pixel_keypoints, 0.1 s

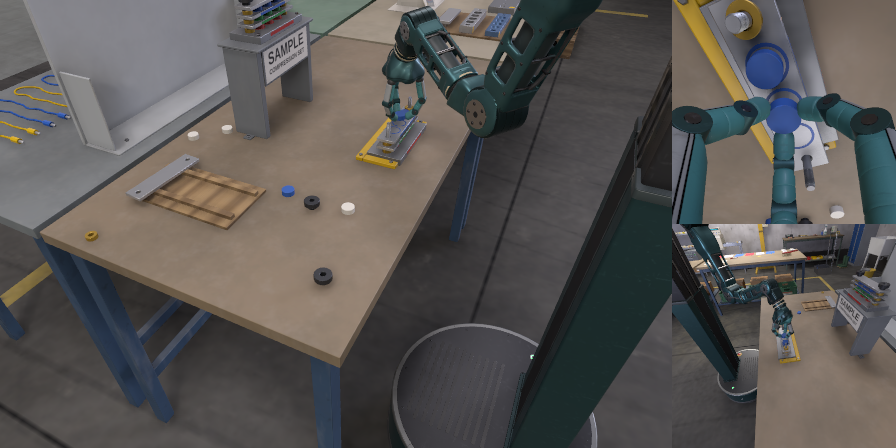R 160 -278 1177, 2 76 65, 23 63 -74, 24, tips 0 -21 152, 18 10 152, -17 10 153. Base. Camera 1442, -2 -76 -65

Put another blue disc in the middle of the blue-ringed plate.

R566269505561334500564342510t500505498i495495497m505495498
